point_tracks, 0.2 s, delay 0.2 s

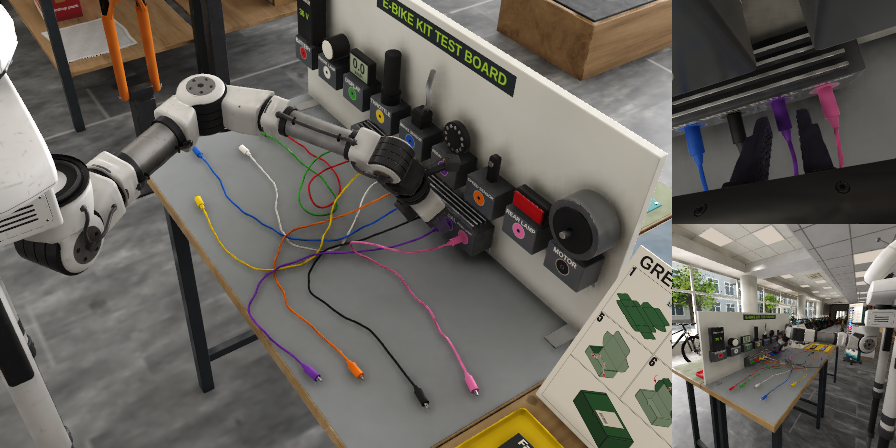R 198 -4 1457, 46 47 75, 47 59 -66, 25. Base. Camera 1036, 0 -75 -67
0: (413.5, 189.5, 1.367)
1: (430.9, 214.2, 1.472)
2: (443.8, 227.7, 1.442)
base: (0.000, 0.000, 0.000)

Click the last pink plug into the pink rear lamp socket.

0: (408.4, 184.8, 1.335)
1: (433.7, 216.1, 1.428)
2: (440.7, 231.5, 1.396)
